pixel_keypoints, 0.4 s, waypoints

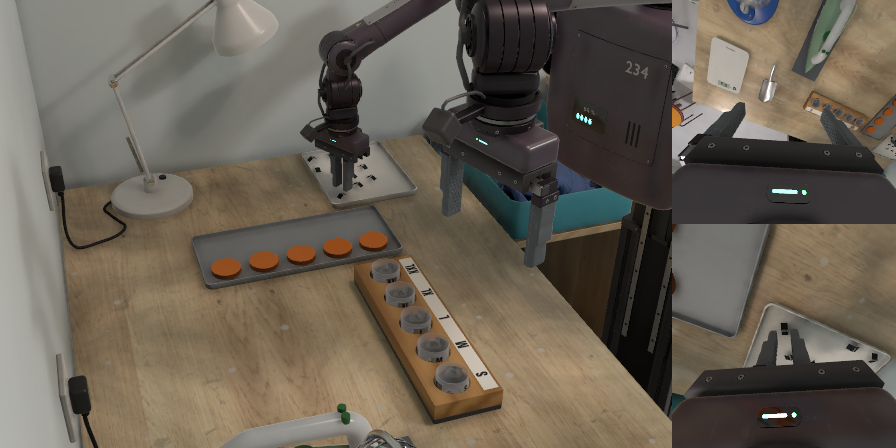R 13 -87 1885, 1 84 54, -73 -36 58, 19. L 160 3 935, 1 85 53, -59 -42 69, 110. Base. Camera 1774, -1 -84 -53

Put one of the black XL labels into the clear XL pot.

R505373506512454506499445506 L663347500
